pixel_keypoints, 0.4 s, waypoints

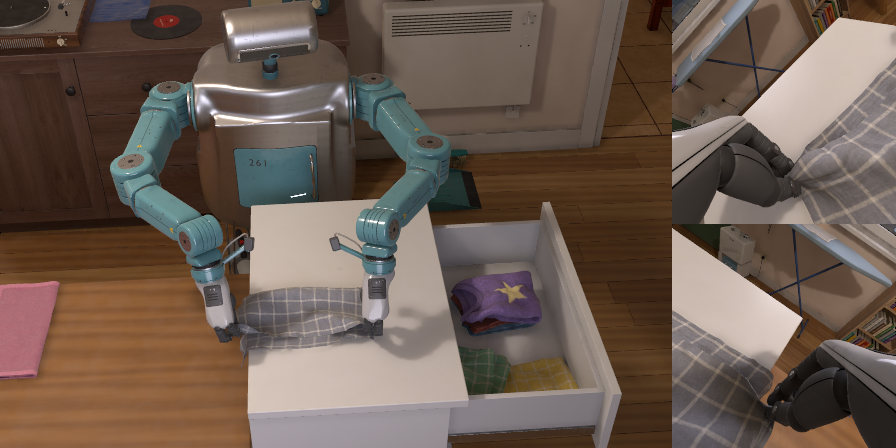R -204 215 1860, 19 57 80, 5 81 -59, 0, tips 15 39 125, 21 51 126, 4 48 126. L 72 205 1865, 1 59 81, -4 -81 59, 0, tips 15 -40 125, 22 -51 126, 4 -47 126. Base. Camera 1600, -2 -76 -65

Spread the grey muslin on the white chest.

R381614499398652499398665499t501509498i499493498m500497498 L536604500534645500535658500t500490497i499507497m500503499 B500500500
